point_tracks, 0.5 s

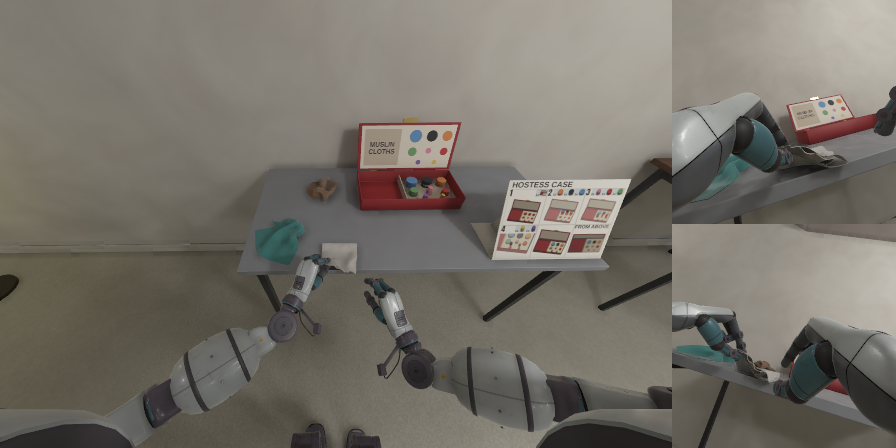R 109 215 744, -44 -26 86, 0 -96 -29, 14, tips 22 34 153, 23 82 155, 9 54 93. L -35 137 791, 46 -19 86, 1 98 21, 0, tips 21 -45 154, 25 -65 155, 9 -56 79. Base. Head 0 48. Camera 733, 0 -67 -74
0: (391.3, 309.3, 0.641)
1: (367.4, 292.3, 0.749)
2: (367.9, 283.3, 0.739)
3: (0.022, 0.034, 0.153)
4: (0.023, 0.082, 0.155)
5: (0.009, 0.054, 0.093)
10: (305.4, 275.2, 0.687)
11: (325.1, 264.6, 0.793)
12: (325.0, 259.2, 0.789)
13: (0.021, -0.045, 0.154)
14: (0.025, -0.065, 0.155)
15: (0.009, -0.056, 0.079)
base: (0.000, 0.000, 0.000)
head: (0.000, 0.837)

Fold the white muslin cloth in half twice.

0: (391.4, 309.4, 0.641)
1: (367.5, 292.4, 0.749)
2: (368.0, 283.4, 0.739)
3: (0.021, 0.033, 0.152)
5: (0.009, 0.054, 0.092)
10: (305.8, 277.3, 0.689)
11: (325.4, 265.5, 0.794)
12: (325.3, 260.2, 0.790)
13: (0.023, -0.058, 0.149)
14: (0.028, -0.052, 0.151)
15: (0.009, -0.055, 0.079)
head: (0.002, 0.836)
